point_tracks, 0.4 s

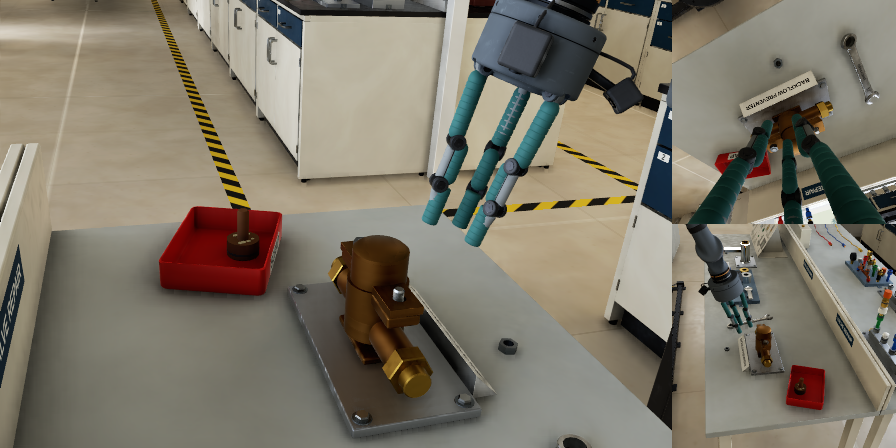R 117 -6 642, -36 88 30, 55 46 -70, 36. Camera 396, 6 -91 -42
0: (512.4, 98.9, 0.605)
1: (438.5, 204.2, 0.661)
2: (478.0, 230.8, 0.622)

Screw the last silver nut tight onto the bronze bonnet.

0: (532.1, 132.3, 0.609)
1: (457.1, 240.0, 0.652)
2: (512.8, 260.5, 0.643)
